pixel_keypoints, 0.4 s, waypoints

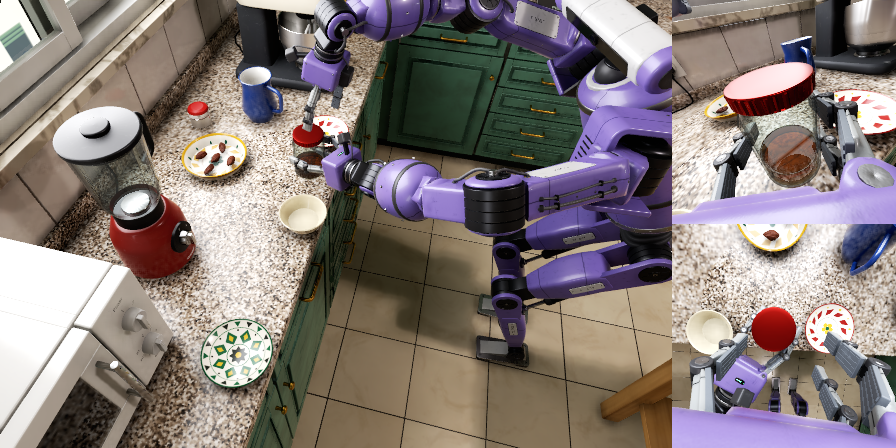R -46 -275 1081, -18 55 81, 37 -73 57, 101. L -76 -190 1177, -70 -37 62, 69 -56 45, 78. Camera 873, 0 -62 -78

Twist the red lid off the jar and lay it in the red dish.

R484285501466366500486323501 L503415504484384502460407506
